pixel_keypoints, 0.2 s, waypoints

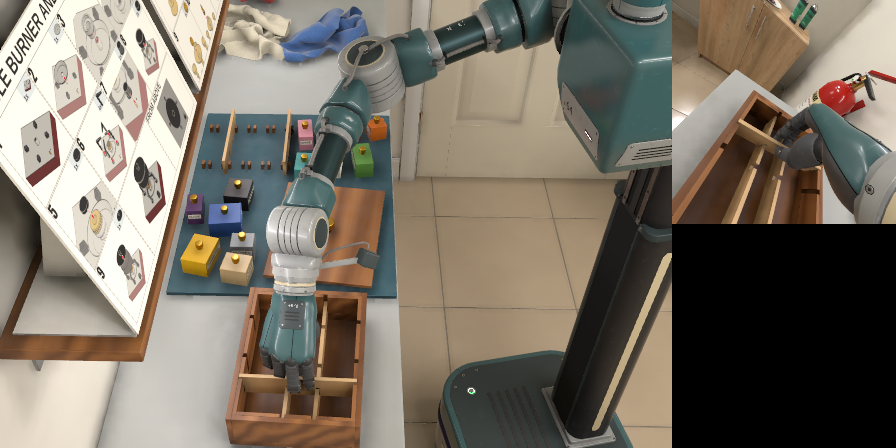R -49 227 1157, 0 76 65, -9 65 -76, 0, tips 15 39 124, 25 54 126, 6 54 125, -10 40 59, -19 36 58. Base. Camera 1043, 0 -72 -70

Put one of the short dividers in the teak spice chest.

R465645500466722499465734502t503525488i497489496m499488494r500500499l501500500 B500500500
